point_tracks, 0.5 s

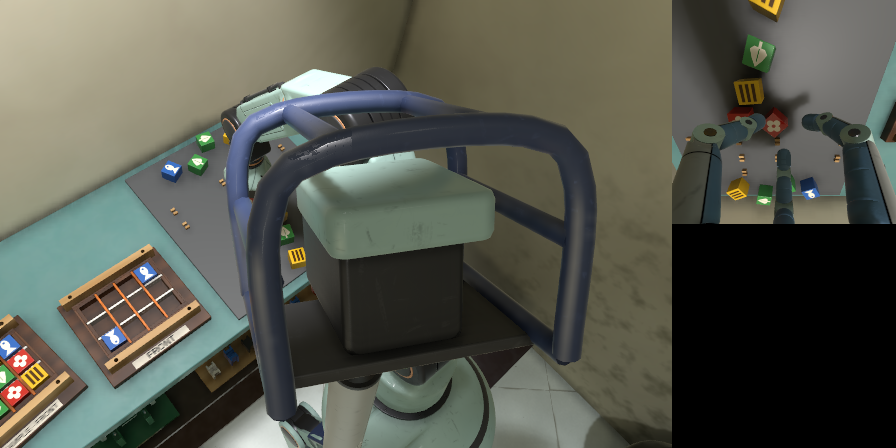R -186 -50 1223, -13 51 85, -97 12 -22, 48, tips 0 -33 147, 27 16 146, -28 16 147. Base. Camera 1132, 12 -50 -85
0: (247.6, 165.8, 1.121)
1: (263.6, 197.6, 1.230)
2: (231.5, 201.2, 1.215)
3: (0.000, -0.033, 0.147)
4: (0.027, 0.016, 0.146)
5: (-0.028, 0.016, 0.147)
base: (0.000, 0.000, 0.000)

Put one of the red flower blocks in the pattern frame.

0: (271.3, 152.5, 1.175)
1: (284.6, 183.4, 1.286)
2: (254.4, 186.9, 1.271)
